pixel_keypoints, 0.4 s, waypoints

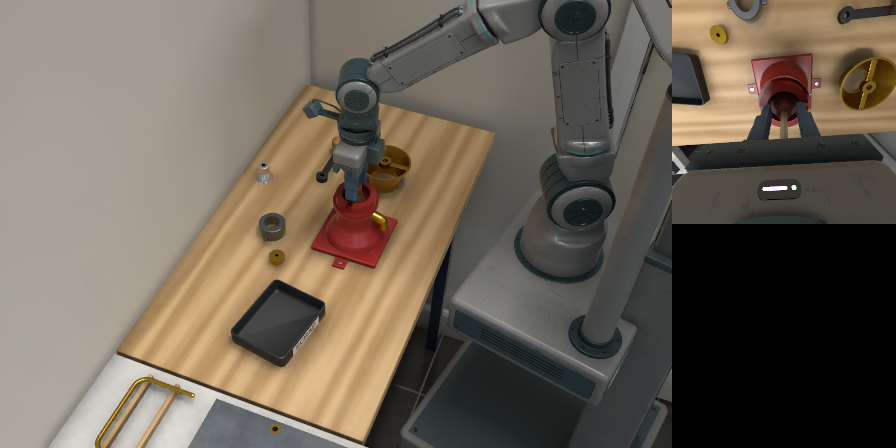R 36 -69 1520, -1 69 73, 38 -67 64, 35. Camera 1194, 0 -69 -73

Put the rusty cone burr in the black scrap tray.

R520366500517448507521436493
